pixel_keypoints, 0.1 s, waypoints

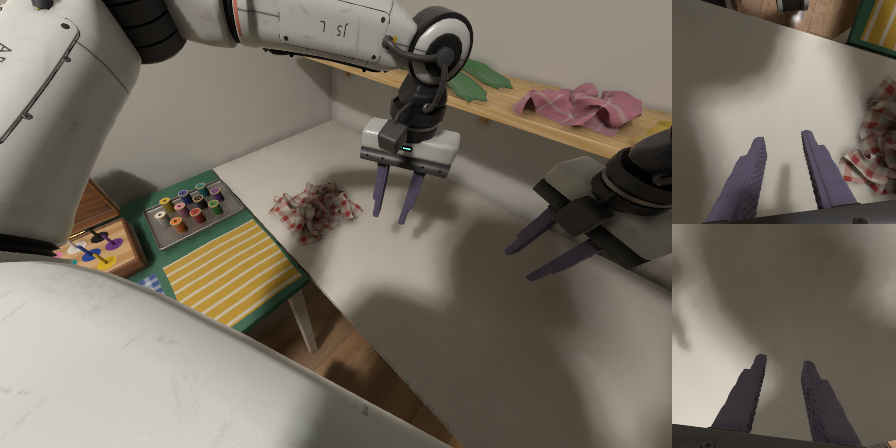R 321 62 379, 4 57 82, 31 77 -56, 39. L 106 -22 438, 0 65 76, -92 -30 26, 39. Base. Head 24 49. Camera 1279, 0 -65 -76

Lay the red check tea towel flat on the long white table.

R742492508668531508697573515 L555397523531466529556486507 E499500
